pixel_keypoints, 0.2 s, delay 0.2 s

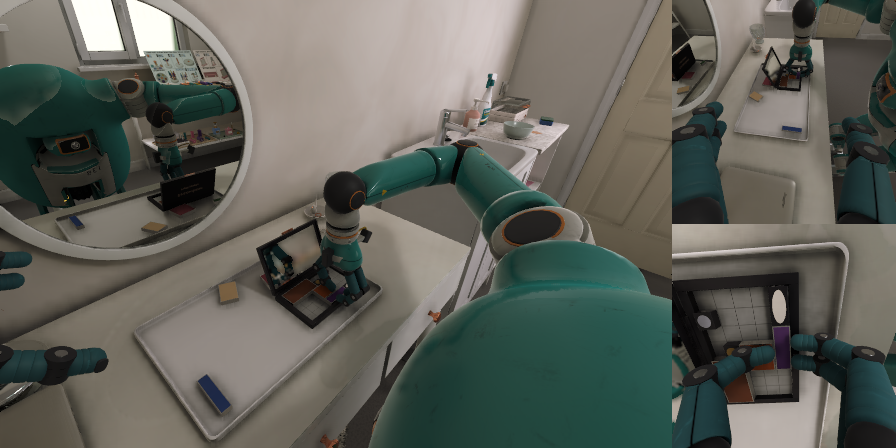R 4 146 655, -4 85 52, 74 38 -55, 15, tips 0 -18 130, 12 14 131, -12 14 131. L -249 73 264, 42 10 90, 82 39 -42, 126, tips 0 75 145, 12 -74 147, -12 -74 147. Base. Camera 1266, 4 -85 -52

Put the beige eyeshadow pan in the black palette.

R504531496494593499508609493t500500500i500501500m500502500
